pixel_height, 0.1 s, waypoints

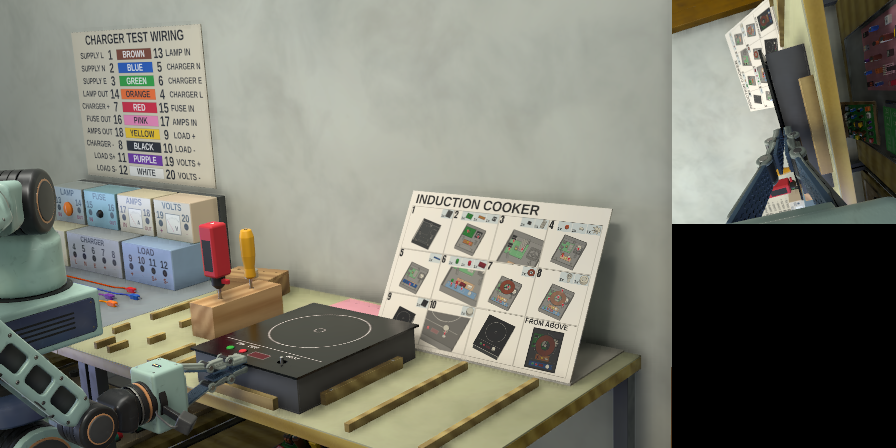R -204 550 1489, 68 1 74, 0 100 -1, 3. Base. Camera 613, -1 21 98, 100 7 0

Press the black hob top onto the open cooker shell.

R234366061500500500497 B500500500
